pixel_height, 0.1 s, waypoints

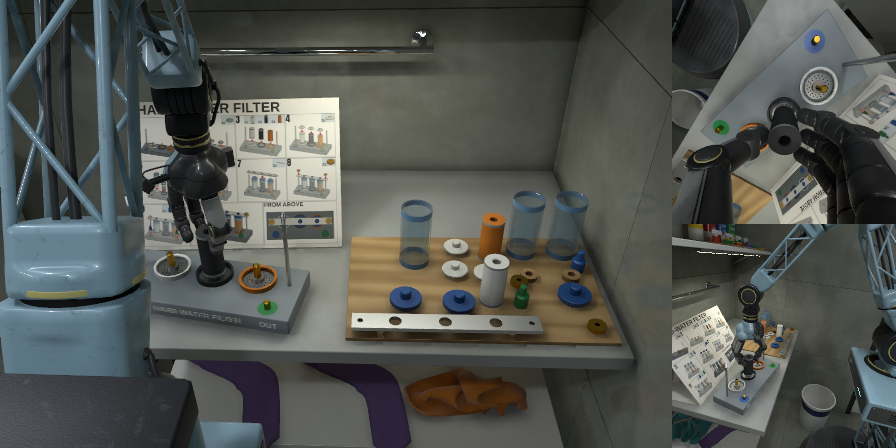R -245 648 893, -1 100 1, -54 -1 84, 40, tips 0 -32 176, 30 25 178, 0 31 178, -30 25 177. Base. Camera 780, -2 58 82, 100 3 0

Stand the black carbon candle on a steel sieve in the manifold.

R207228142499499499511t500493499i500510500m500506500r500510500 B500500500
